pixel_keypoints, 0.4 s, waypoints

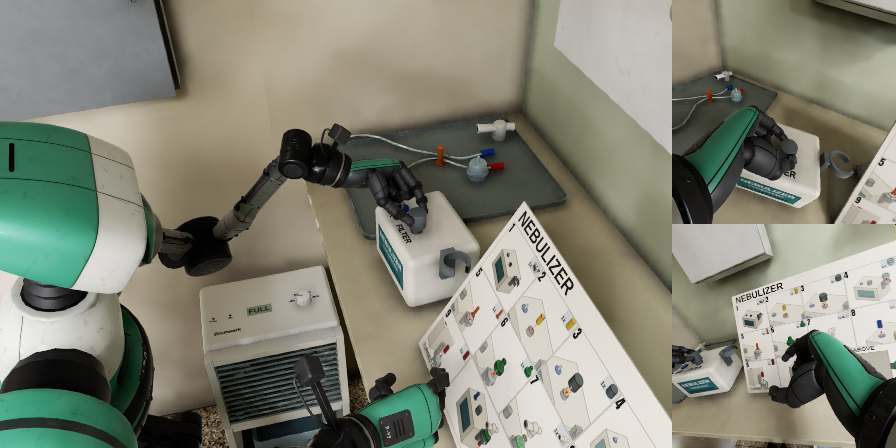R 100 199 887, 17 -15 97, 96 -18 -19, 28, tips 15 17 125, 15 76 125, 6 44 74, -10 40 66, -21 39 60. L 131 -19 1138, 62 78 0, -66 53 -53, 12, tips 16 -28 124, 15 -65 125, 7 -45 62, -10 -43 56, -22 -41 51. Base. Camera 867, -7 -77 -64

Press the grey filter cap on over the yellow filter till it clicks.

R569785500556730501596723500t500500500i500500500m500500500r500500500l501500500 L533401501573490504580481498t500479493i504521493r500500500l500500500
